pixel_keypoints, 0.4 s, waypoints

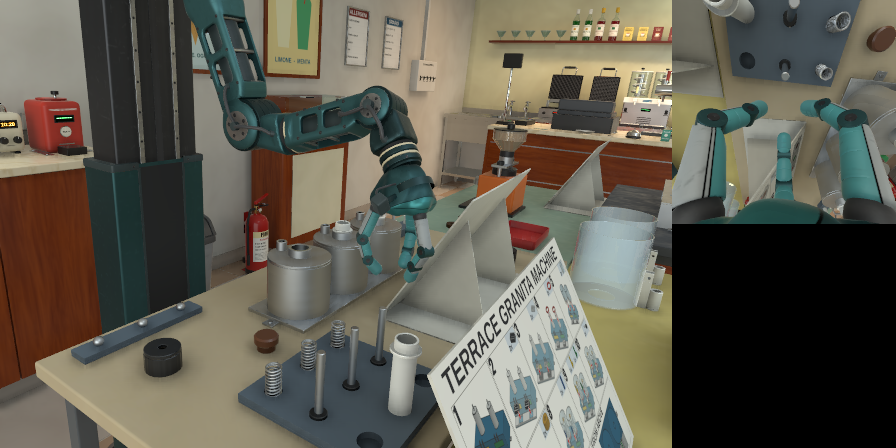R 96 66 754, -5 95 30, -53 -28 80, 46, tips 0 -31 152, 27 16 153, -27 16 153. Base. Camera 1246, 5 -95 -29

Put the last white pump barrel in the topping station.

R580501313585650306558614334t500500500i500500500m500500500 B500500500
